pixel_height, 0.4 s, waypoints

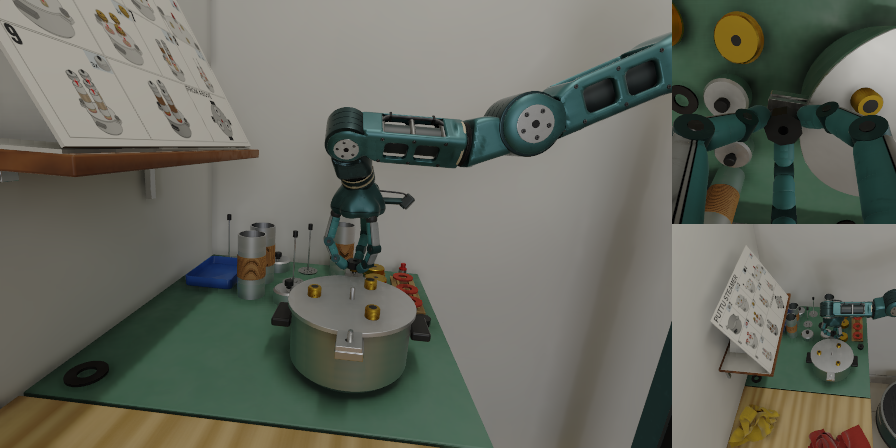R 50 213 617, 2 100 3, -42 4 -91, 25, tips 0 -22 151, 19 11 152, -16 9 152. Base. Camera 341, 2 22 97, 100 -7 0

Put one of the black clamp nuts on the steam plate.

R353261127500501500502t500499500i501501500m499501500 B500500500
